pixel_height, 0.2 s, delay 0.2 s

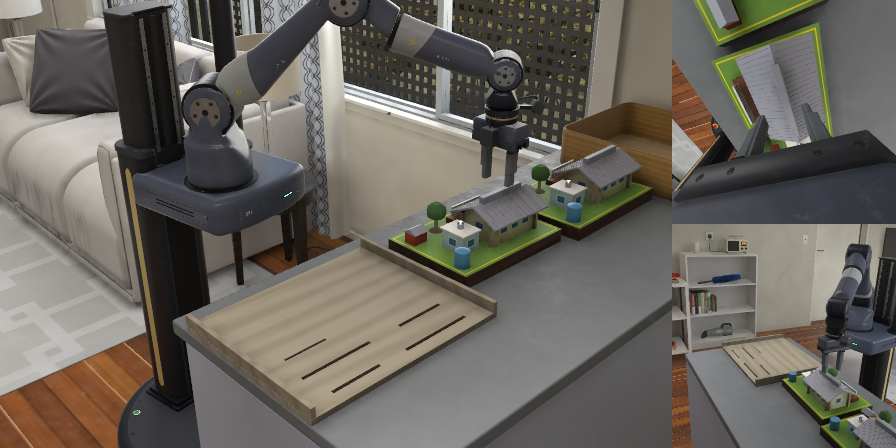R 313 668 1544, 0 100 0, 64 0 -77, 50. Base. Camera 822, -2 44 90, 100 3 0

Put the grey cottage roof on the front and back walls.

R476149210500500500500 B500500500
